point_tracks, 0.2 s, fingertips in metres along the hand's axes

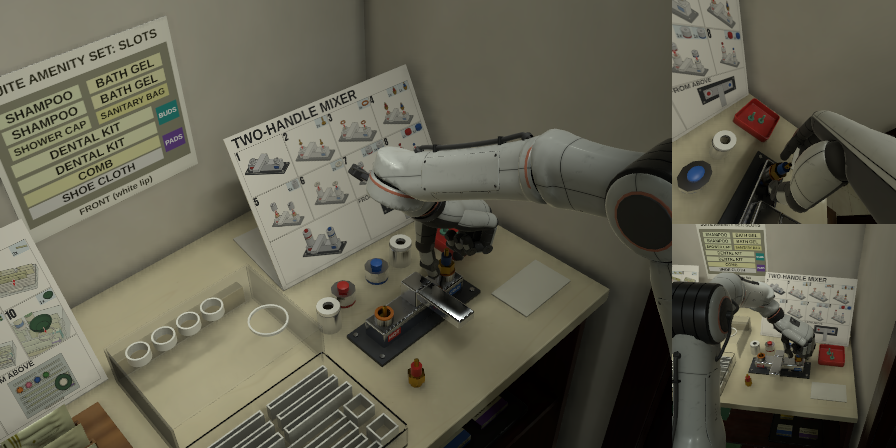R 194 63 1284, 6 77 64, 76 -44 47, 24, tips 21 35 177, 22 98 178, 9 62 102, -14 58 91, -30 55 83. Base. Camera 964, -6 -77 -64
0: (448.4, 205.3, 1.207)
1: (436.7, 264.6, 1.273)
2: (454.0, 253.0, 1.294)
3 thumb: (0.021, 0.035, 0.177)
4 index: (0.022, 0.098, 0.178)
5 middle: (0.009, 0.062, 0.102)
6 ring: (-0.014, 0.058, 0.091)
7 little: (-0.030, 0.055, 0.083)
base: (0.000, 0.000, 0.000)

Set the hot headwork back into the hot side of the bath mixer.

0: (449.2, 204.3, 1.205)
1: (441.3, 265.5, 1.267)
2: (449.5, 249.8, 1.297)
4 index: (0.021, 0.098, 0.178)
5 middle: (0.009, 0.062, 0.104)
6 ring: (-0.014, 0.057, 0.093)
7 little: (-0.030, 0.055, 0.084)
